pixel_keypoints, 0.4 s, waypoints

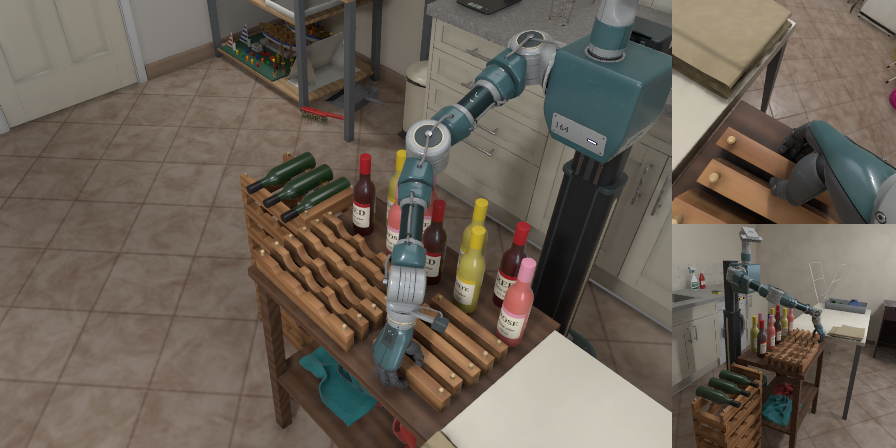R 157 314 1316, 43 60 68, -69 70 -19, 36, tips 15 22 124, 21 73 125, 4 72 125, -12 73 122, -28 75 109. Base. Camera 1146, -1 -74 -67

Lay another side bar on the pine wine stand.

R552681501582704501563736500t499500501i500500500m500500500r500501500l500501500 B499500500
